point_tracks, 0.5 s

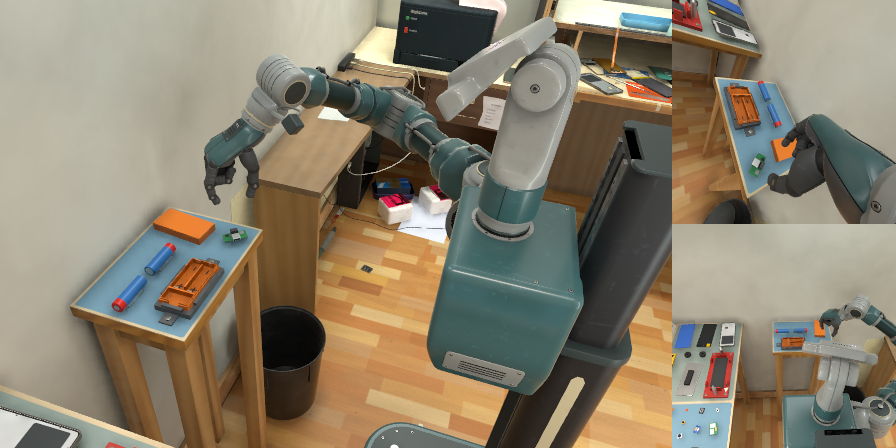R -187 -53 958, -5 79 61, -92 21 -34, 30, tips 15 15 125, 15 76 125, 6 44 74, -10 40 66, -22 39 59. Base. Camera 661, 5 -79 -62
0: (226.3, 134.3, 0.885)
1: (244.8, 191.0, 0.966)
2: (217.6, 196.2, 0.949)
3: (0.015, 0.015, 0.125)
4: (0.015, 0.076, 0.125)
5: (0.006, 0.044, 0.074)
6: (-0.010, 0.040, 0.066)
7: (-0.022, 0.039, 0.059)
base: (0.000, 0.000, 0.000)

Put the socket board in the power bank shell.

0: (226.1, 149.2, 0.901)
1: (239.0, 204.7, 0.980)
2: (224.0, 207.7, 0.971)
3: (0.016, 0.031, 0.123)
4: (0.017, 0.057, 0.124)
5: (0.006, 0.044, 0.073)
6: (-0.010, 0.040, 0.065)
7: (-0.021, 0.039, 0.058)
